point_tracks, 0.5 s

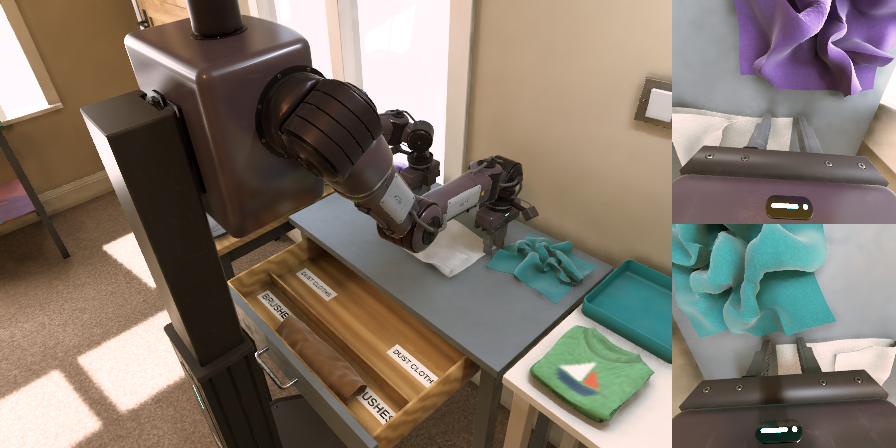R 393 53 1213, 9 80 59, -79 42 -45, 36. L 240 -62 1394, 10 80 59, 78 -43 45, 36. Base. Camera 1613, -10 -80 -59
0: (497.9, 204.6, 1.142)
1: (499.9, 239.5, 1.226)
2: (485.5, 249.4, 1.200)
10: (419.2, 164.7, 1.323)
11: (425.8, 197.4, 1.406)
12: (412.0, 205.3, 1.381)
base: (0.000, 0.000, 0.000)

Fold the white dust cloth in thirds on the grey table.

0: (498.1, 206.2, 1.144)
1: (499.6, 241.3, 1.227)
2: (486.0, 250.6, 1.203)
10: (419.1, 165.8, 1.325)
11: (425.3, 198.7, 1.408)
12: (412.2, 206.2, 1.384)
